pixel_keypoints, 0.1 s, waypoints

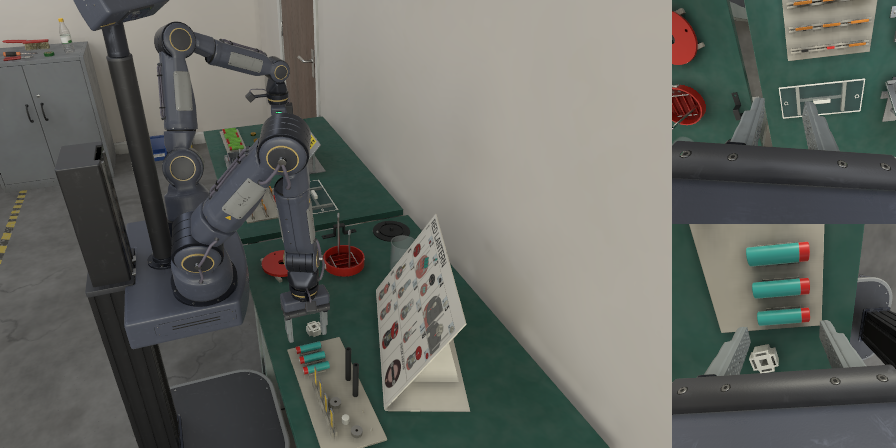R -72 270 1300, 2 87 49, -95 18 -26, 74. L -183 -284 1715, 1 85 53, -12 -53 84, 40. Base. Camera 983, -1 -85 -53

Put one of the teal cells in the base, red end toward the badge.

R468607504488659504452671504 L442317500
